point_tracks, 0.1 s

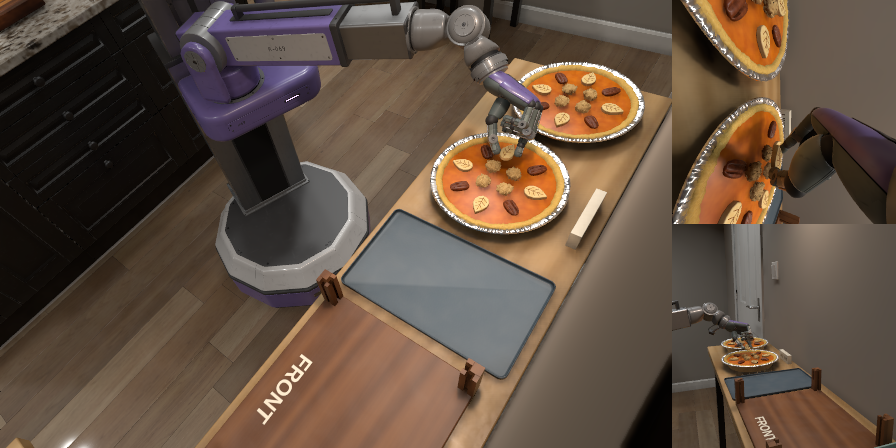R 320 -138 817, -14 97 19, 92 19 -33, 8, tips 14 25 122, 16 63 122, 7 34 81, -8 30 74, -17 32 66. Base. Camera 1543, -17 -58 -80
0: (523.3, 80.5, 0.794)
1: (501.0, 147.0, 0.822)
2: (517.3, 149.1, 0.812)
3: (0.014, 0.025, 0.122)
4: (0.016, 0.063, 0.122)
5: (0.007, 0.034, 0.081)
6: (-0.008, 0.030, 0.074)
7: (-0.017, 0.032, 0.066)
base: (0.000, 0.000, 0.000)

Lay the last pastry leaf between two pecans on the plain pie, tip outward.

0: (525.2, 75.3, 0.812)
1: (510.6, 141.8, 0.836)
2: (524.5, 142.3, 0.829)
3: (0.014, 0.028, 0.122)
4: (0.016, 0.060, 0.121)
6: (-0.008, 0.030, 0.073)
